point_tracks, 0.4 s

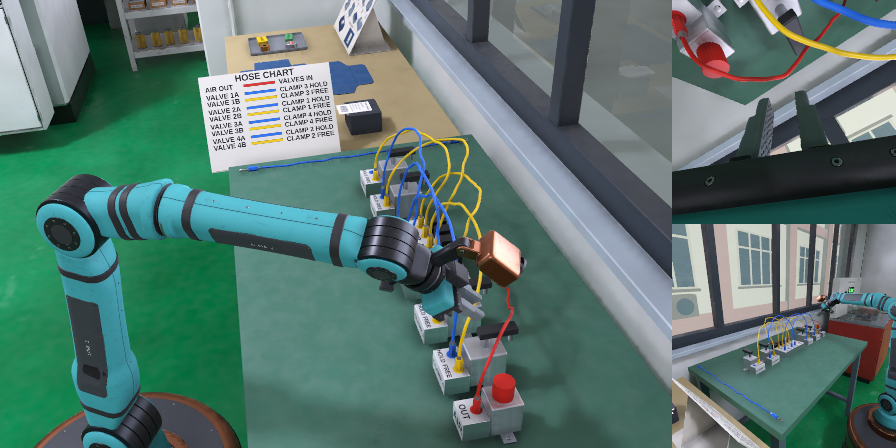R 236 139 1166, 70 46 54, 1 -77 64, 23. Base. Camera 1001, -7 -83 -55
0: (429.3, 275.4, 1.101)
1: (475.1, 315.5, 1.153)
2: (472.0, 294.0, 1.180)
base: (0.000, 0.000, 0.000)

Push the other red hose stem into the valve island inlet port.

0: (482.9, 220.2, 1.156)
1: (505.4, 271.8, 1.217)
2: (510.7, 250.7, 1.241)
